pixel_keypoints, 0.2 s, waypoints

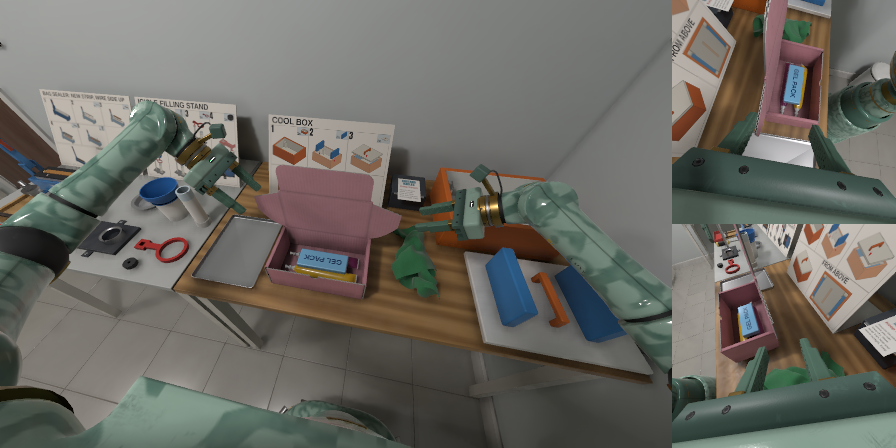R 211 -12 538, -74 11 67, 39 -73 56, 45. L -214 -65 542, 63 60 49, -21 74 -64, 72. Base. Head 11 49. Camera 588, 0 -66 -75

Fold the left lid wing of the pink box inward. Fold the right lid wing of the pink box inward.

R637470533581505507581476514 L369397554404467549420432545 B500500500
